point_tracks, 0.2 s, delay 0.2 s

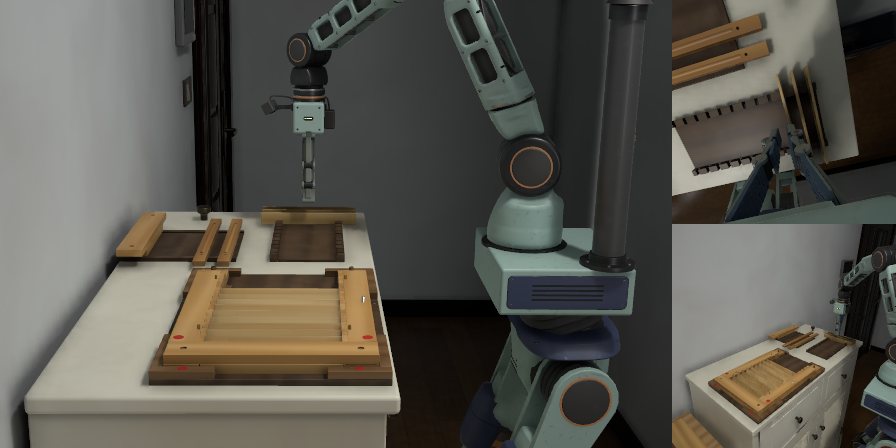R -55 -65 1900, -1 97 22, -2 -22 97, 13. Base. Camera 480, 1 -97 -25
0: (307.7, 131.1, 1.873)
1: (307.3, 192.3, 1.884)
2: (307.5, 189.1, 1.916)
base: (0.000, 0.000, 0.000)

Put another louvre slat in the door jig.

0: (308.3, 137.9, 1.884)
1: (307.8, 198.6, 1.898)
2: (308.0, 195.0, 1.930)
